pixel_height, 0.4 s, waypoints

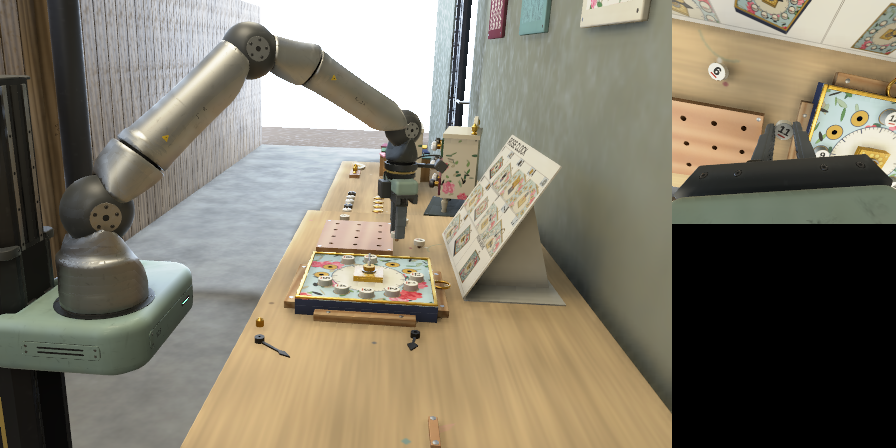R 144 377 1271, 0 100 0, 18 0 -98, 25. Base. Camera 453, 1 28 96, 100 -3 0

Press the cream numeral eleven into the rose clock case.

R406246071500469500475 B500500500
